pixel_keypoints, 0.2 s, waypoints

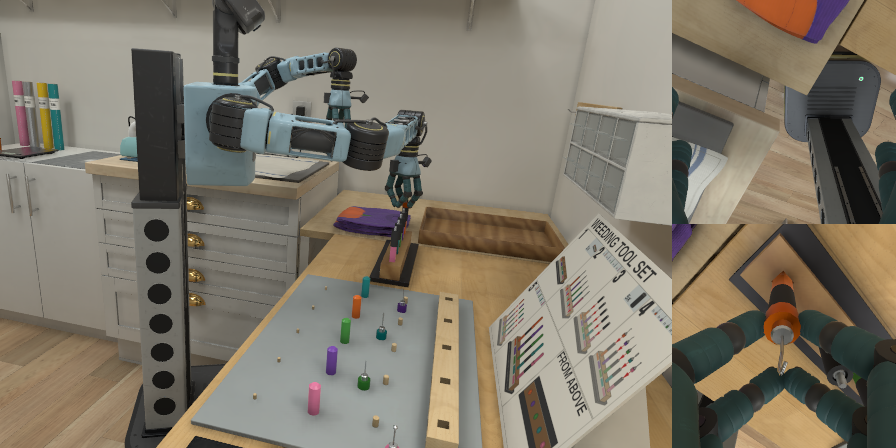R 185 -60 1331, -7 95 29, 57 27 -78, 14, tips 19 -16 130, 19 14 130, -19 7 128, -19 -6 128. L 4 -285 1493, -7 95 29, 21 30 -93, 112, tips 19 66 131, 19 -66 131, -19 -66 131, -19 66 131. Base. Camera 466, 6 -95 -29

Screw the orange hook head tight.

R568403506562464503563467508t500508497i500489495m500495498r500505498 L503306500 B500500500
